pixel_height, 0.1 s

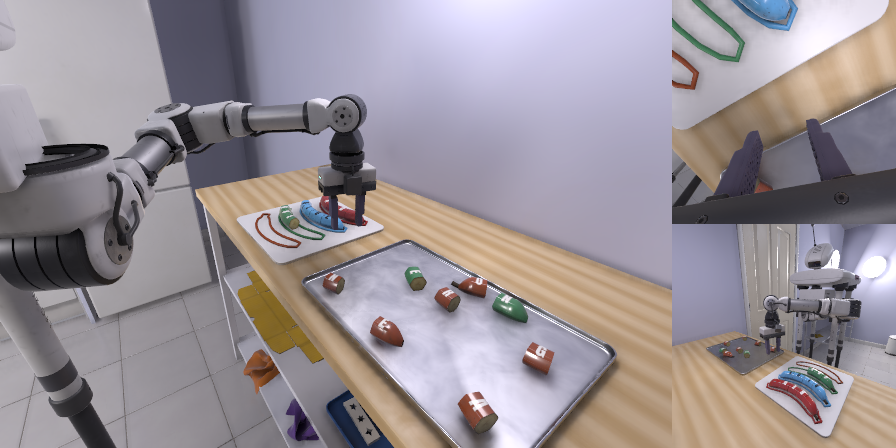R 19 294 626, 0 100 0, 95 0 30, 44. Base. Camera 379, -1 43 90, 100 2 0

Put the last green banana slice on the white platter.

R364228084500509500500 B500500500
